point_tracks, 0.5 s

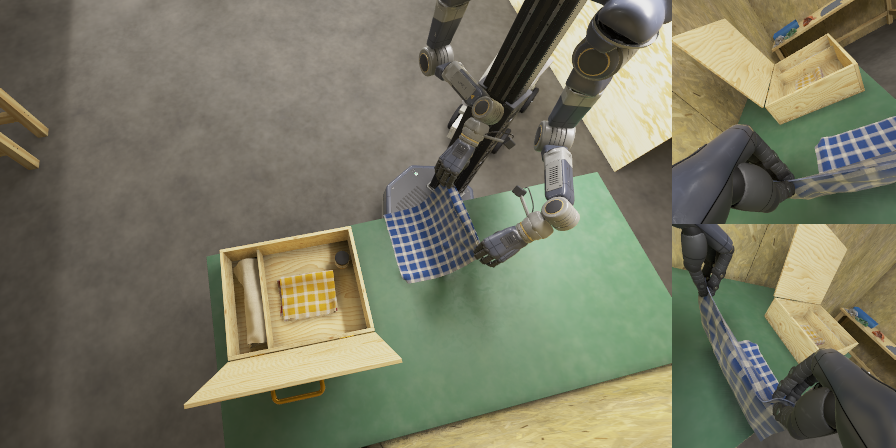R 362 -132 1153, -3 55 83, -67 60 -42, 0, tips 15 43 123, 21 56 125, 5 54 125, -12 50 121, -28 52 110. L 420 79 1066, -19 36 91, 87 -37 32, 0, tips 12 -40 125, 17 -51 126, 4 -49 126, -13 -47 122, -28 -49 109. Base. Camera 2060, 0 -39 -92
0: (460.6, 154.9, 1.054)
1: (450.4, 179.9, 1.158)
2: (447.0, 183.4, 1.149)
3: (0.015, 0.043, 0.123)
4: (0.021, 0.056, 0.125)
5: (0.005, 0.054, 0.125)
6: (-0.012, 0.050, 0.121)
7: (-0.028, 0.052, 0.110)
10: (502.4, 236.6, 0.957)
11: (480.2, 248.6, 1.070)
12: (475.2, 251.3, 1.063)
13: (0.012, -0.040, 0.125)
14: (0.017, -0.051, 0.126)
15: (0.004, -0.049, 0.126)
16: (-0.013, -0.047, 0.122)
17: (-0.028, -0.049, 0.109)
base: (0.000, 0.000, 0.000)

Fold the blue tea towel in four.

0: (466.5, 159.4, 1.088)
1: (456.5, 183.0, 1.192)
2: (453.3, 186.5, 1.184)
3: (0.018, 0.058, 0.116)
4: (0.020, 0.044, 0.121)
5: (0.004, 0.050, 0.123)
7: (-0.028, 0.053, 0.110)
10: (507.4, 238.3, 0.992)
11: (486.1, 249.6, 1.105)
12: (481.2, 252.3, 1.099)
13: (0.018, -0.064, 0.114)
14: (0.019, -0.036, 0.120)
15: (0.005, -0.042, 0.122)
